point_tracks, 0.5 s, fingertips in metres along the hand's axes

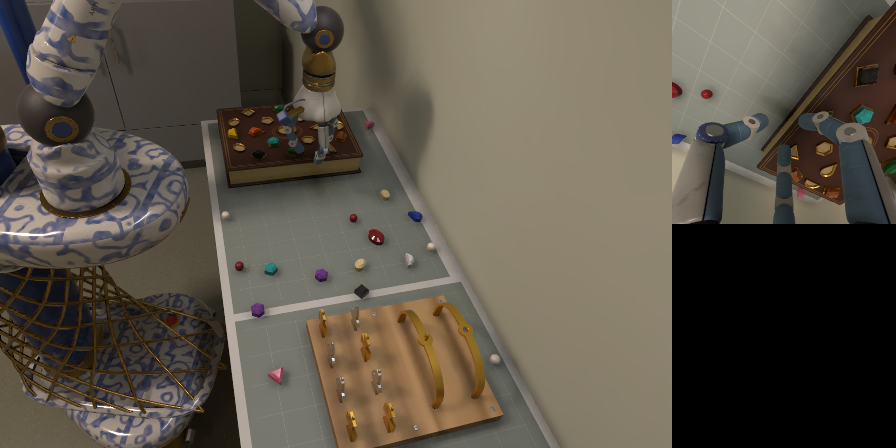R -46 -154 1000, -9 70 71, -34 -69 64, 41, tips 0 -29 147, 25 14 147, -25 14 147. Base. Camera 711, 7 -69 -72
0: (316.4, 97.0, 0.915)
1: (317.5, 157.3, 0.981)
2: (308.4, 139.6, 1.020)
3 thumb: (0.000, -0.029, 0.147)
4 index: (0.025, 0.014, 0.147)
5 middle: (-0.025, 0.014, 0.147)
base: (0.000, 0.000, 0.000)

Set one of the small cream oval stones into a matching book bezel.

0: (381.4, 117.5, 0.922)
1: (379.4, 175.9, 0.988)
2: (367.1, 157.9, 1.027)
4 index: (0.024, 0.014, 0.147)
5 middle: (-0.026, 0.014, 0.147)
